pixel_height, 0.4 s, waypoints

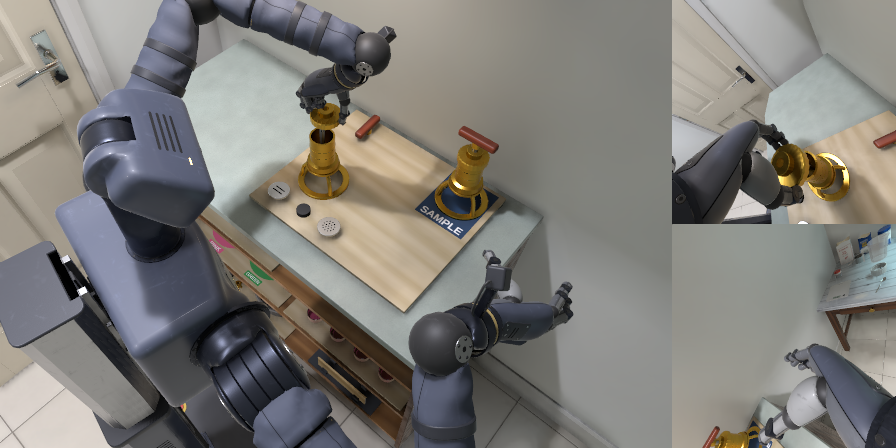R 271 678 401, 27 36 89, 91 22 -36, 96, tips 15 -12 123, 21 106 124, 4 106 125, -13 107 122, -28 104 102. L -24 790 863, 0 100 0, 85 0 -53, 61, tips 15 -9 124, 24 -85 125, 6 -85 125, -10 -43 56, -22 -42 51. Base. Camera 1030, 0 81 59, 100 0 0

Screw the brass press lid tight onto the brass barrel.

R526274352 L320114226501495500485t501476497i499510499m500515497r499501500l501500500 B500500500
